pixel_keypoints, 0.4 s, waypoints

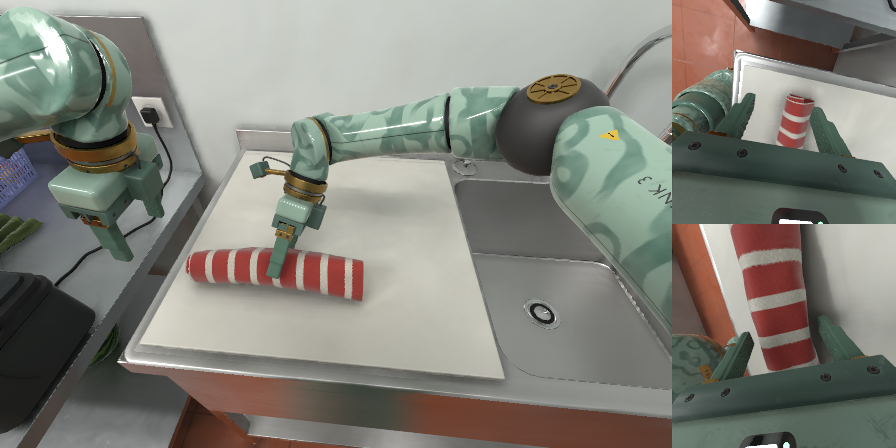R -95 60 523, -33 89 31, 9 -30 95, 82. L -269 7 408, -18 67 72, 11 -72 69, 70. Base. Head -10 46. Camera 481, 0 -70 -72

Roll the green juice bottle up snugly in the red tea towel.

R457486385438591519451521469 L271398500321473500284545499 B500500500 E501500
